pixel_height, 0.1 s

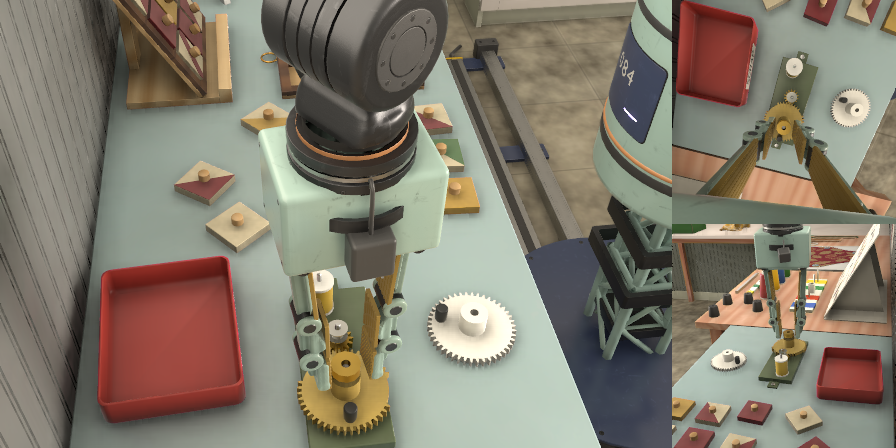R 13 596 433, 0 100 0, 96 0 26, 35. Camera 673, 0 70 71, 100 -1 0

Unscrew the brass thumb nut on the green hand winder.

R345354077500539500500
